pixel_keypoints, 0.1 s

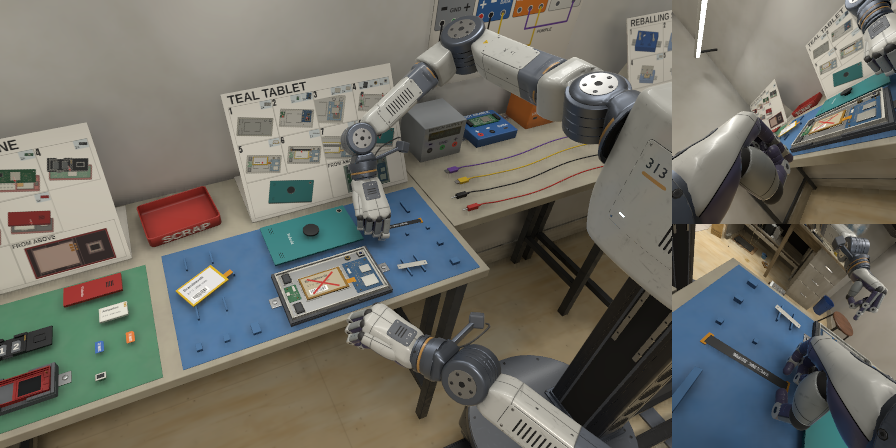R 94 20 1095, 0 72 69, 29 66 -69, 10, tips 15 28 109, 17 63 110, 7 43 71, -10 41 61, -22 40 55. L 41 190 838, -52 30 80, 63 77 12, 0, tips 21 -44 80, 17 -48 125, 6 -43 74, -10 -41 66, -22 -39 60. Base. Camera 772, 0 -72 -69

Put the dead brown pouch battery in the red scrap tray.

R541455506534500515543527496t499478504i497526504m499500503r500500502l500499501 L562643501524662501517650501t500500499i500500500m500500500r500500500l500500500 B500500500
